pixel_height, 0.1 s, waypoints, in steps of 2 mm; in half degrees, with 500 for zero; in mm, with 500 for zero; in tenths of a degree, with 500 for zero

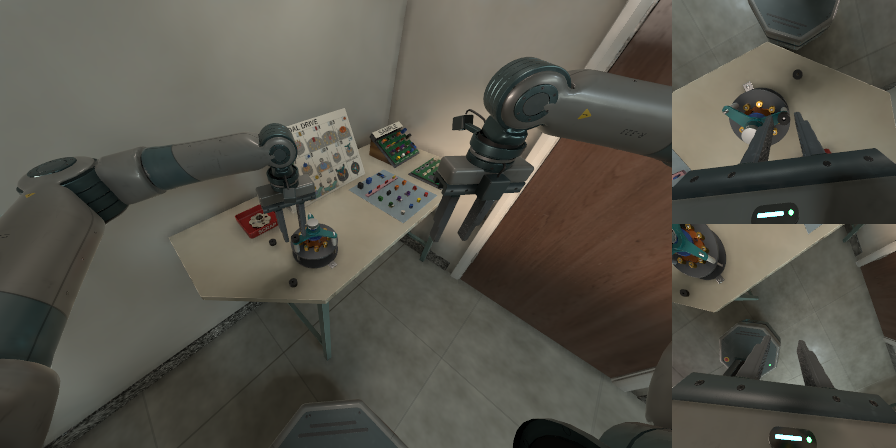R 236 341 318, 0 100 0, 100 0 6, 50. L -118 463 431, 0 100 0, -89 0 -45, 39. Base. Camera 1349, 0 70 71, 100 0 0

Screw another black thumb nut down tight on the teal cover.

R449233504 L291233452500466500501 B499500500
